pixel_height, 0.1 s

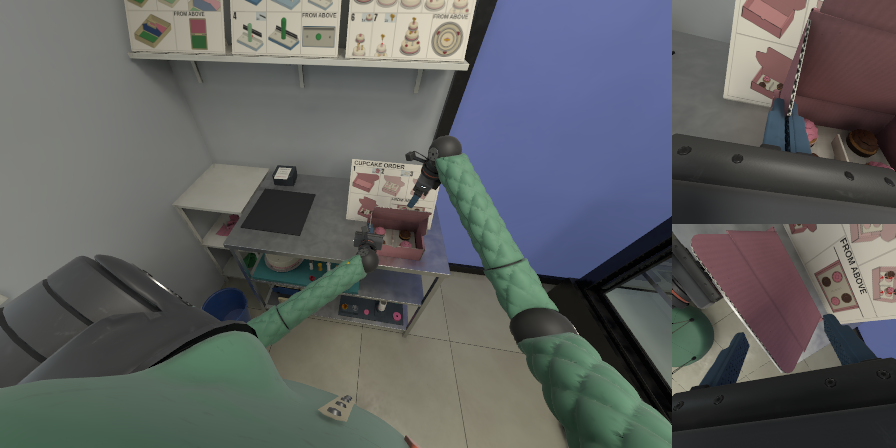R 288 534 656, -12 97 23, 48 -15 86, 86. L 144 722 677, 17 18 97, 98 1 -18, 2. Base. Head 30 46. Camera 841, 0 72 69, 100 0 0

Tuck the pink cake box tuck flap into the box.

R409192304491485493504 L369226118500500500498 B500500500 E500500
